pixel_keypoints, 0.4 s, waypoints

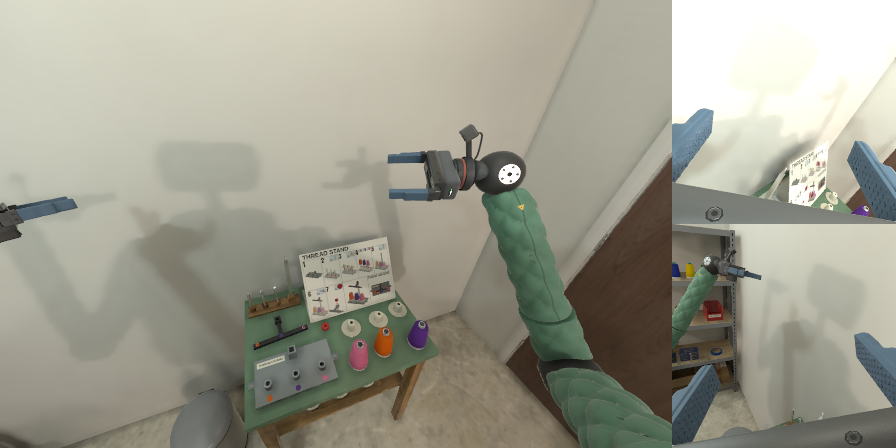R 128 -108 494, -99 -2 16, 12 -77 63, 110. L -602 -46 496, 57 -38 73, 81 11 -58, 110. Camera 886, 0 -84 -54

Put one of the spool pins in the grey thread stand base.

R614424499558456499555400499 L164508551257483571244481544
